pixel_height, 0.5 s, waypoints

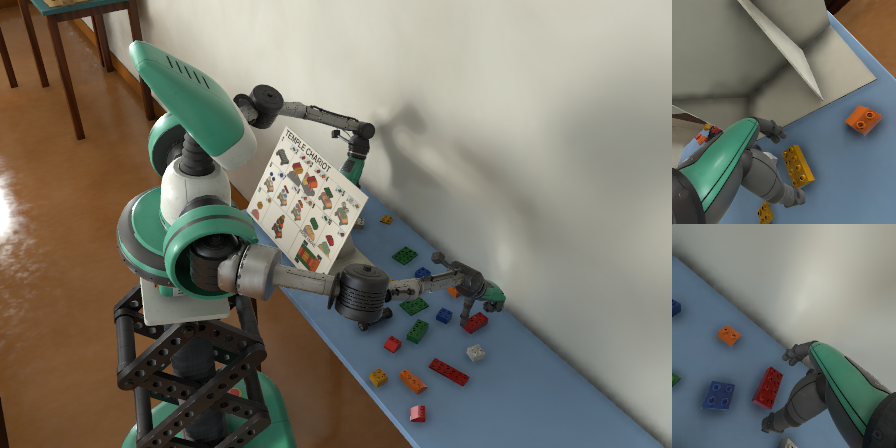R 394 1232 1181, 0 100 -1, 79 0 61, 89, tips 15 -5 124, 23 99 125, 6 99 125, -10 40 66, -21 39 59. L 70 1240 1660, 19 98 -4, 63 -9 77, 82, tips 15 2 125, 24 -95 126, 6 -95 125, -10 -40 66, -21 -39 60. Base. Camera 1285, 2 63 78, 100 -3 0

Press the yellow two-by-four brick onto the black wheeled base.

R477311052500500500499m500500500r500500500l500501499 L349205021500500500485t500493500i500508500m500509500r500500500l499500500 B500500499
